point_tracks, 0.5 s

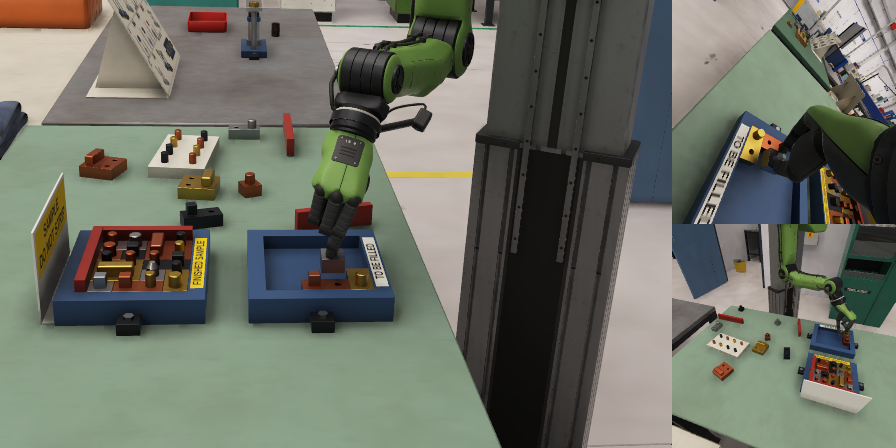R -4 25 1176, -25 88 41, -14 39 -91, 3, tips 16 34 124, 16 59 125, 7 45 63, -10 43 55. Base. Camera 558, 4 -92 -39
0: (356.2, 157.0, 1.127)
1: (332.8, 239.1, 1.187)
2: (330.3, 246.6, 1.166)
3: (0.016, 0.034, 0.124)
4: (0.016, 0.059, 0.125)
5: (0.007, 0.045, 0.063)
6: (-0.010, 0.043, 0.055)
base: (0.000, 0.000, 0.000)

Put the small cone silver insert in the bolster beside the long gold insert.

0: (356.2, 174.4, 1.134)
1: (333.0, 255.9, 1.192)
2: (330.9, 262.5, 1.174)
3: (0.017, 0.045, 0.120)
4: (0.018, 0.048, 0.122)
6: (-0.010, 0.042, 0.056)
